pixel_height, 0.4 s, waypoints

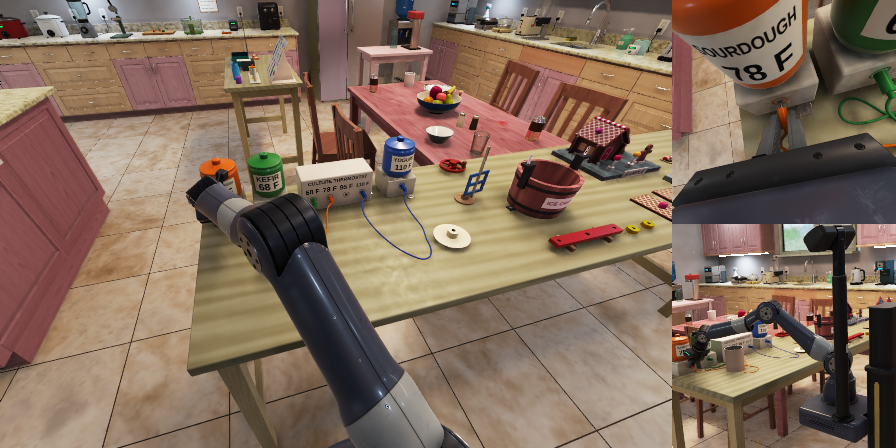R -320 536 671, -17 77 61, 96 -1 28, 12. Base. Head -14 40. Camera 588, 0 64 77, 100 0 0

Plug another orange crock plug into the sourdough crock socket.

R226213054503501501492 B500500500 E499500
